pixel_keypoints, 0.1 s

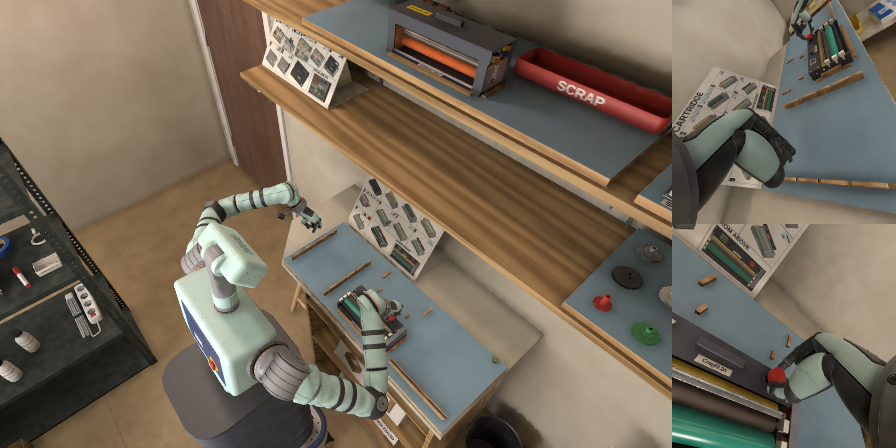R 196 326 1494, 3 66 75, 91 -32 25, 10, tips 13 24 105, 13 56 105, 5 38 53. L -91 27 1687, 3 67 74, -96 -19 20, 0, tips 18 -37 68, 14 -40 105, 5 -36 63. Base. Camera 1418, -3 -67 -74

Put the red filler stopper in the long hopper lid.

R557611504551639504556636502t500509498i501491498m500500500 L474477500474508500479509500t501500501i500500500m500500500 B500500500
